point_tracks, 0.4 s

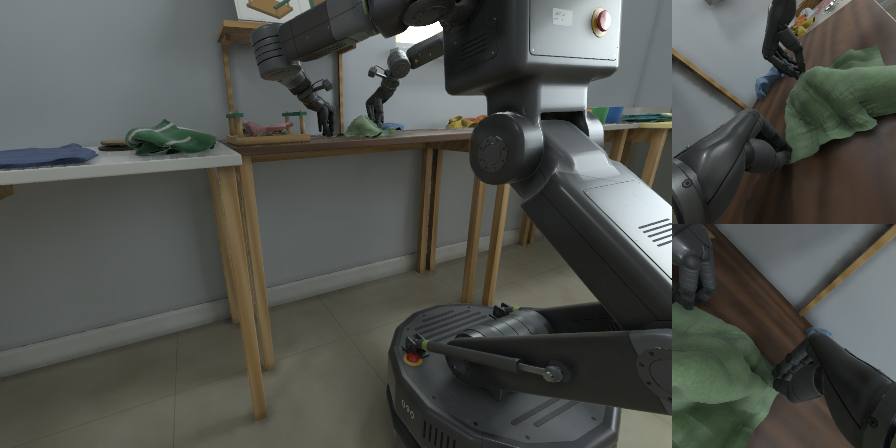R 148 -381 1214, 3 95 32, -56 -25 79, 0, tips 15 34 125, 25 48 125, 3 50 127, -13 47 121, -27 49 109. L -22 -329 1147, 15 87 47, -56 47 -68, 0, tips 12 -43 123, 18 -50 125, 4 -50 124, -12 -47 122, -28 -49 109. Base. Camera 848, -3 -95 -32
0: (373.8, 89.8, 1.176)
1: (375.3, 123.6, 1.206)
2: (371.8, 123.6, 1.222)
3: (0.015, 0.034, 0.125)
4: (0.025, 0.048, 0.125)
5: (0.003, 0.050, 0.127)
6: (-0.013, 0.047, 0.121)
7: (-0.027, 0.049, 0.109)
10: (323.2, 97.1, 1.090)
11: (327.3, 132.8, 1.140)
12: (330.4, 131.3, 1.154)
13: (0.012, -0.043, 0.123)
14: (0.018, -0.050, 0.125)
15: (0.004, -0.050, 0.124)
16: (-0.012, -0.047, 0.122)
17: (-0.028, -0.049, 0.109)
base: (0.000, 0.000, 0.000)

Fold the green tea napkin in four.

0: (378.0, 89.3, 1.166)
1: (379.3, 123.5, 1.196)
2: (375.9, 123.5, 1.212)
3: (0.017, 0.059, 0.116)
4: (0.019, 0.037, 0.120)
5: (0.005, 0.040, 0.122)
10: (323.3, 97.5, 1.090)
11: (327.3, 133.2, 1.140)
12: (330.5, 131.7, 1.154)
13: (0.018, -0.062, 0.115)
14: (0.019, -0.036, 0.120)
15: (0.005, -0.046, 0.122)
